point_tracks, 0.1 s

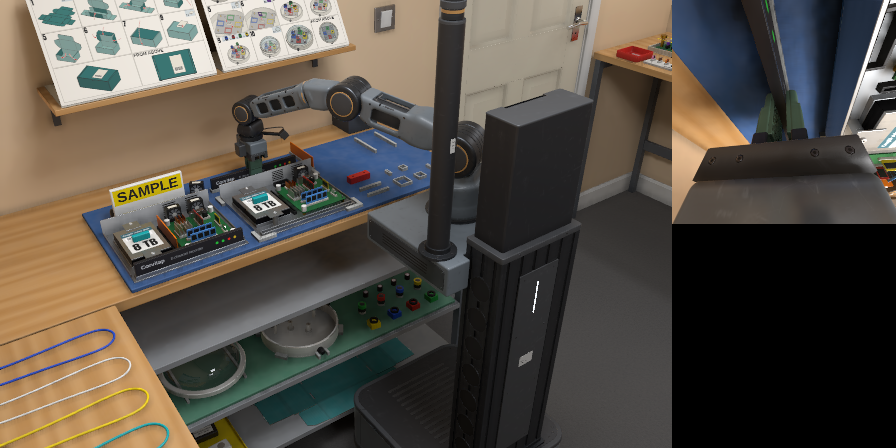R -244 -163 2013, 2 85 53, 54 43 -72, 9. Base. Camera 1810, -2 -85 -52
0: (249.5, 131.1, 1.949)
1: (251.0, 166.4, 2.023)
2: (255.4, 170.0, 2.002)
base: (0.000, 0.000, 0.000)

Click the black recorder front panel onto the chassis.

0: (249.7, 129.5, 1.946)
1: (251.8, 165.5, 2.017)
2: (254.9, 168.1, 2.002)
